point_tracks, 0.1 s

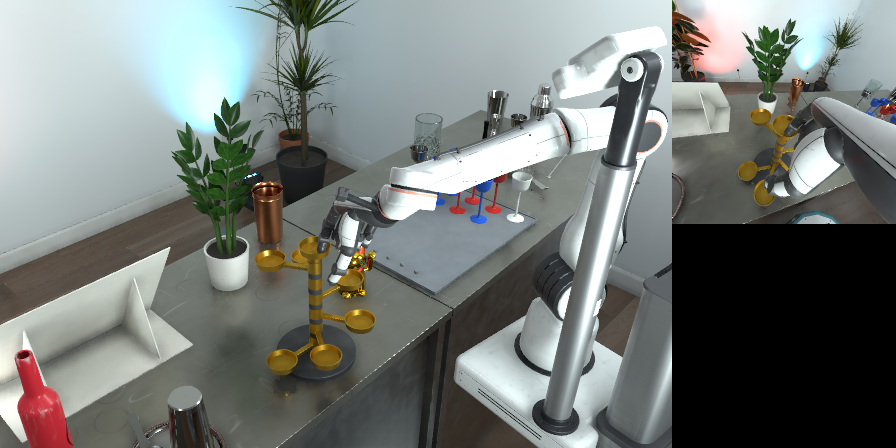R -15 76 1395, -40 82 41, -22 -51 83, 59, tips 21 14 177, 20 127 178, 9 62 105, -14 57 94, -30 55 84. Base. Camera 1115, 0 -85 -53
0: (351.2, 211.5, 1.346)
1: (331.7, 271.1, 1.362)
2: (323.6, 249.6, 1.427)
3: (0.021, 0.014, 0.177)
4: (0.020, 0.127, 0.178)
5: (0.009, 0.062, 0.105)
6: (-0.014, 0.057, 0.094)
7: (-0.030, 0.055, 0.084)
base: (0.000, 0.000, 0.000)

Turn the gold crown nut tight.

0: (334.6, 211.7, 1.355)
1: (316.2, 271.1, 1.370)
2: (308.7, 251.1, 1.434)
3: (0.022, 0.014, 0.177)
4: (0.020, 0.121, 0.178)
6: (-0.014, 0.058, 0.093)
7: (-0.031, 0.056, 0.084)
base: (0.000, 0.000, 0.001)
